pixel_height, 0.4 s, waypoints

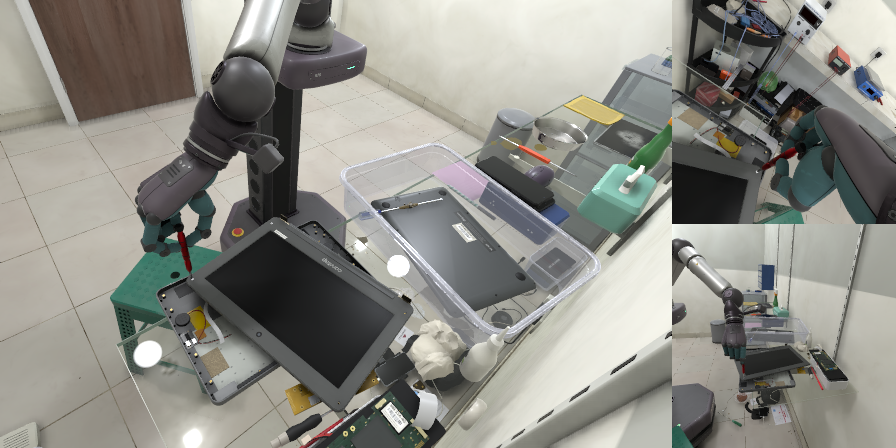R -172 412 345, -2 100 -8, -76 -7 -65, 1, tips 18 34 106, 19 55 108, 7 45 63, -11 44 56, -22 42 51. Camera 503, 8 70 71, 99 -12 0

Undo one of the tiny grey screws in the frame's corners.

R181250090500463500499t500505498i501495498m500500500r500500500l500500500
